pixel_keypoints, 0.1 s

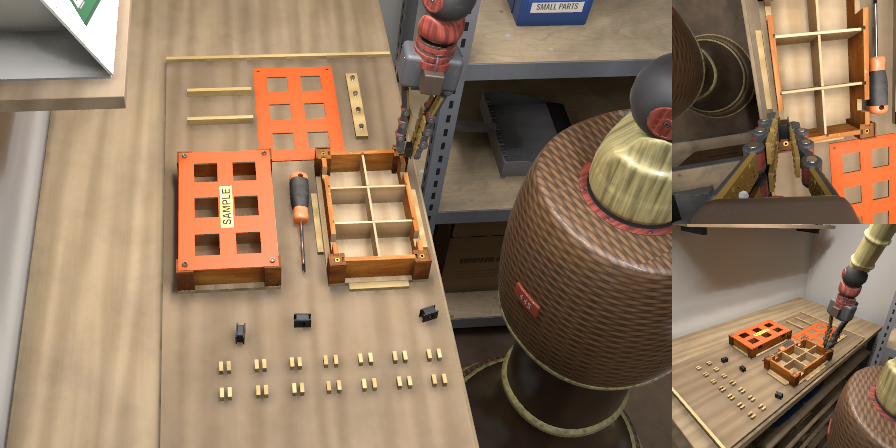R 123 -137 1572, -16 73 67, -99 -9 -14, 12. Base. Camera 1208, 5 -65 -75

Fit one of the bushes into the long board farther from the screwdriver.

R588301507578391505566390505 B500500500
